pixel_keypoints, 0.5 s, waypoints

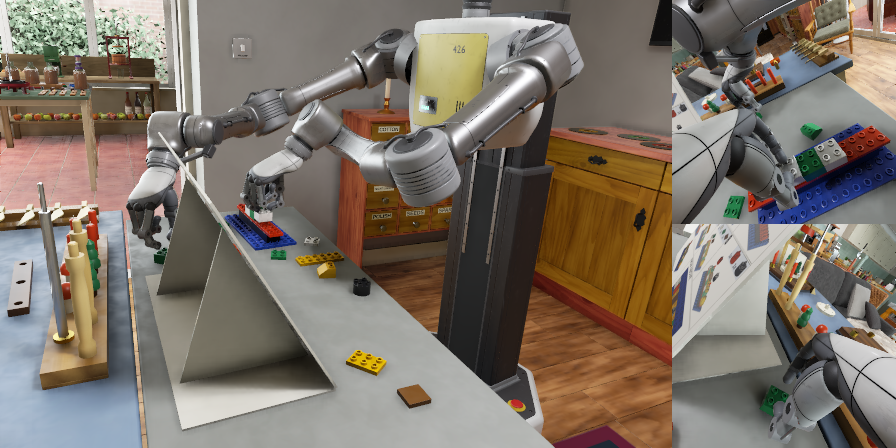R -335 38 974, 10 95 29, -31 31 -90, 15, tips 16 28 122, 17 73 124, 7 47 80, -11 44 71. L -163 -32 1125, -12 89 45, 86 -13 49, 5, tips 17 -36 123, 18 -66 124, 7 -48 69, -11 -47 61. Base. Camera 414, 5 -94 -33

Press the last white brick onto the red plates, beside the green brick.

R316438500333524497324531503t500500500i500500500m500500500r500500499 L430409503432483501424484504t499494498i501506497m500501500r500500499 B500500500
